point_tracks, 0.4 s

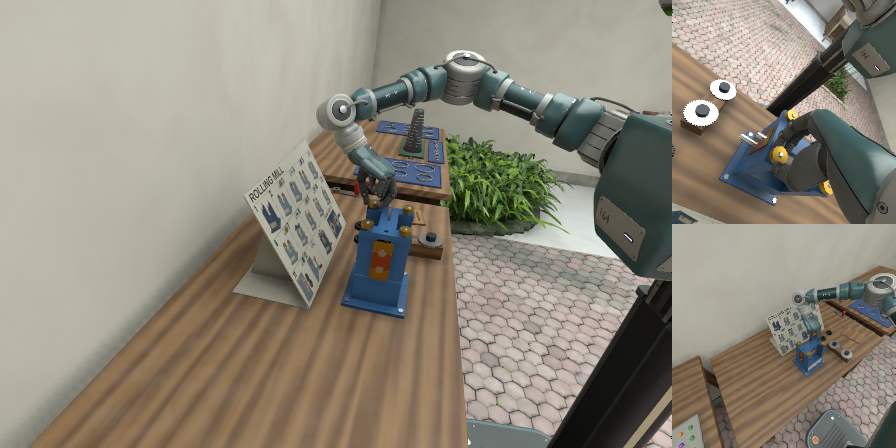R 89 -55 886, -8 87 49, 97 18 -17, 17, tips 15 32 123, 25 64 125, 7 63 125, -10 42 56, -22 41 51. Base. Camera 1362, 8 -87 -49
0: (379.3, 151.1, 0.828)
1: (365.0, 198.6, 0.889)
2: (380.2, 201.2, 0.883)
3: (0.015, 0.032, 0.123)
4: (0.025, 0.064, 0.125)
5: (0.007, 0.063, 0.125)
6: (-0.010, 0.042, 0.056)
7: (-0.022, 0.041, 0.051)
base: (0.000, 0.000, 0.000)

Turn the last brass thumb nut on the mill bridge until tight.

0: (379.4, 150.0, 0.830)
1: (368.5, 197.6, 0.892)
2: (376.6, 200.2, 0.883)
3: (0.022, 0.063, 0.110)
4: (0.021, 0.047, 0.119)
5: (0.005, 0.047, 0.118)
6: (-0.011, 0.042, 0.056)
7: (-0.021, 0.041, 0.051)
